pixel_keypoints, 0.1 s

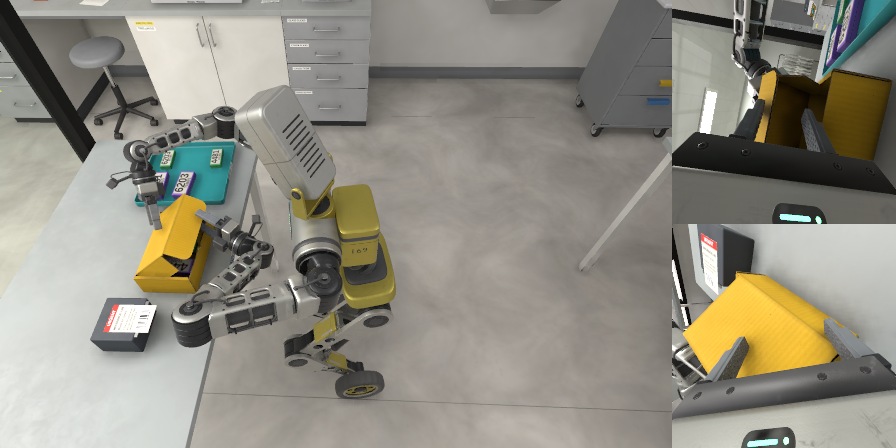R -529 -3 1217, 15 97 21, -50 -11 86, 106. L -386 -9 1196, -86 -46 22, -13 61 78, 52. Base. Camera 1049, -2 -62 -78

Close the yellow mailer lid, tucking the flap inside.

R310438501322502504318495498 L398515482372508505361482501
